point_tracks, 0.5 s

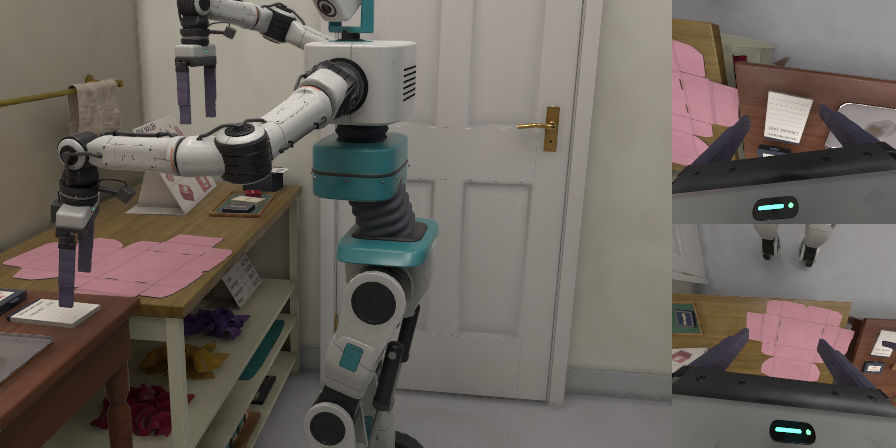R -330 -261 1753, -1 96 26, -26 25 -93, 128. L -485 109 1361, -17 91 37, 8 39 -92, 128. Base. Camera 577, 1 -96 -26
0: (195.5, 63.6, 1.722)
1: (210.5, 111.2, 1.822)
2: (183.8, 118.2, 1.684)
10: (77.2, 222.7, 1.316)
11: (64.7, 300.7, 1.293)
12: (84.2, 263.8, 1.429)
base: (0.000, 0.000, 0.000)

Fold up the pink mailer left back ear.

0: (195.5, 63.6, 1.722)
1: (210.5, 111.2, 1.823)
2: (183.8, 118.2, 1.685)
10: (77.5, 218.1, 1.473)
11: (49.5, 283.8, 1.448)
12: (83.8, 255.6, 1.586)
